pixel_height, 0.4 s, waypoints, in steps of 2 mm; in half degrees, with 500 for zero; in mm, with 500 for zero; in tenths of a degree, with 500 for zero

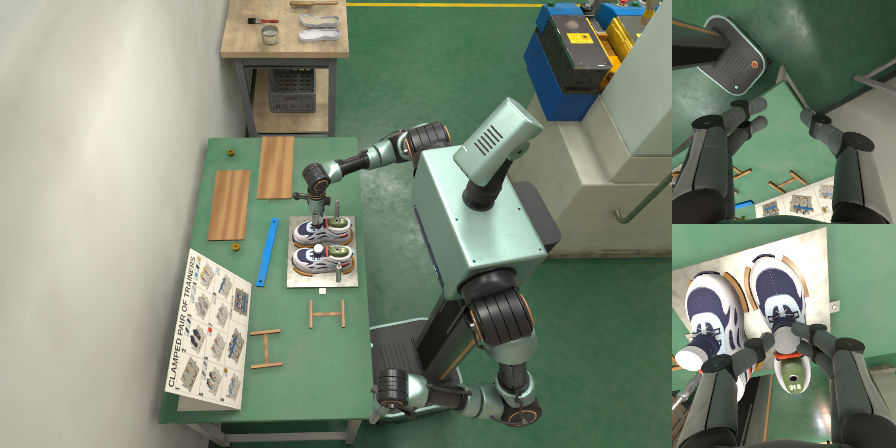R -40 1330 882, 0 100 1, 15 -1 99, 19, tips 0 -18 145, 12 16 146, -12 21 146. L 149 1291 241, 0 100 0, -59 0 -81, 36, tips 0 27 146, 12 -26 147, -12 -26 146. Base. Camera 2323, 2 84 54, 100 -2 0

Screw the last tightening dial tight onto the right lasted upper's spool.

R317218497500502500503t500498500i500502500m500503500 L381406516500500500500t500500500i500499500m500499500
